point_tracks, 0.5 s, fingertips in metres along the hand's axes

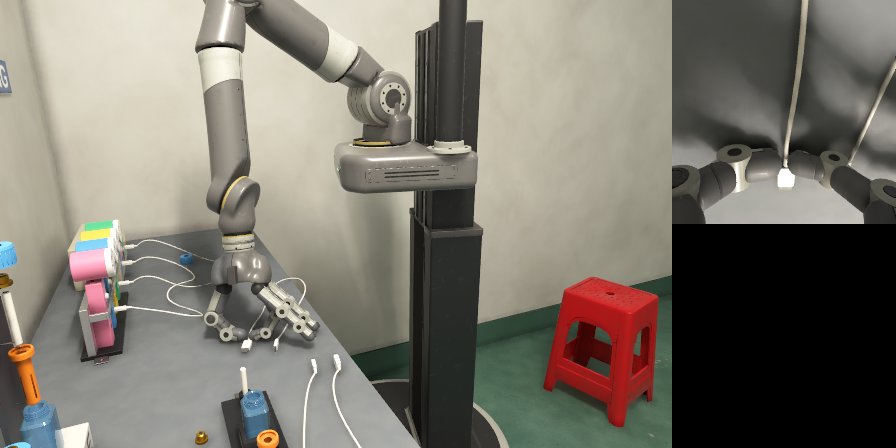R -169 223 894, 8 99 6, 99 -8 -7, 4, tips 0 -14 157, 30 125 157, 0 13 160, -30 124 157. Base. Camera 462, -4 -96 -28
0: (241.0, 277.2, 0.887)
1: (240.9, 339.2, 0.895)
2: (253.2, 338.4, 0.893)
3 thumb: (0.000, -0.014, 0.157)
4 index: (0.030, 0.125, 0.157)
5 middle: (0.000, 0.013, 0.160)
6 ring: (-0.030, 0.124, 0.157)
base: (0.000, 0.000, 0.000)

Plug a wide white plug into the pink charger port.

0: (241.2, 278.5, 0.887)
1: (242.4, 340.3, 0.895)
2: (252.5, 339.7, 0.893)
3 thumb: (0.000, -0.011, 0.158)
4 index: (0.030, 0.125, 0.156)
5 middle: (0.000, 0.007, 0.160)
6 ring: (-0.030, 0.125, 0.157)
